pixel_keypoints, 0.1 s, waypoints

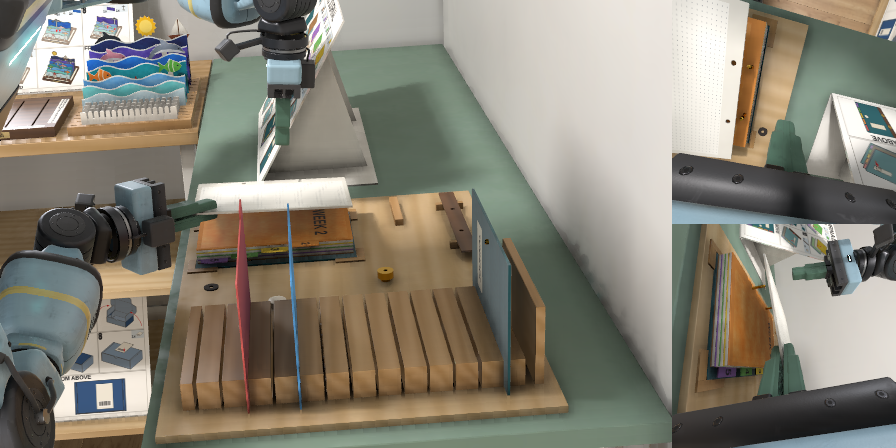R -172 -19 1478, 75 -22 62, -4 -96 -29, 2. L -79 -129 1652, -4 93 38, -6 -38 92, 0. Base. Camera 628, -5 -92 -38

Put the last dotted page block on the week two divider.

R293510503371489503370469504 L446249500446364501446372498 B500500500
